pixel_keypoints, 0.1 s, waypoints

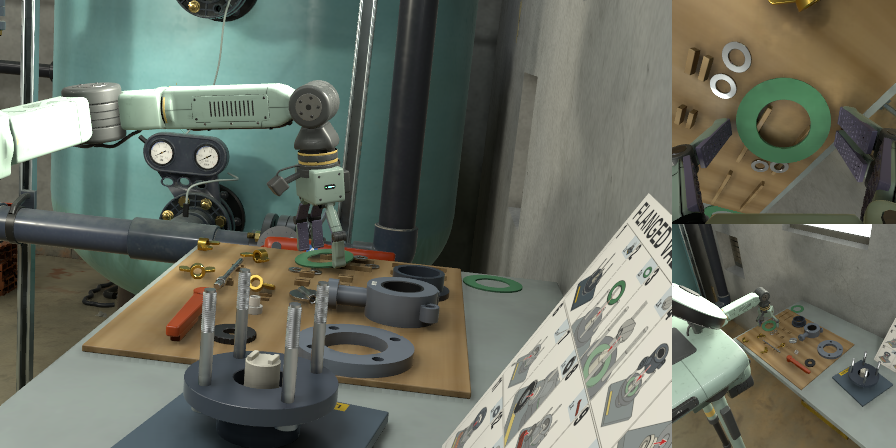R -19 49 1489, 6 96 26, -40 -22 89, 107. Base. Camera 376, 8 -98 -20

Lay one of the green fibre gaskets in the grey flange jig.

R483437501503557500473530500
